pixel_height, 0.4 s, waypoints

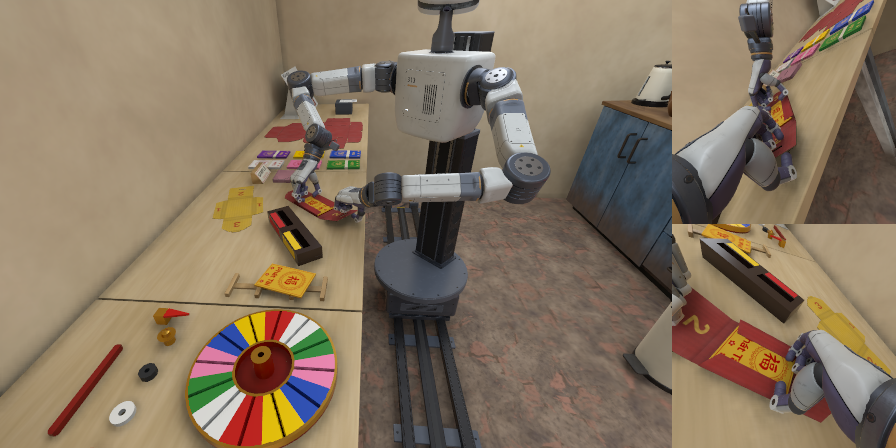R -112 520 970, 14 98 -14, -74 1 -67, 21, tips 16 21 106, 17 72 108, 6 43 75, -10 40 66, -21 39 59. L 20 510 845, -22 94 24, 63 33 -71, 11, tips 17 -28 107, 17 -66 108, 6 -43 74, -10 -40 66, -22 -39 60. Base. Camera 525, -2 54 84, 100 4 0

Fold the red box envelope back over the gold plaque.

R309201000500500500502t500498502i500500499m500500499r500500500l499500500 L340204040496500496499i499500500m500500500r500500499l500500500 B500500500
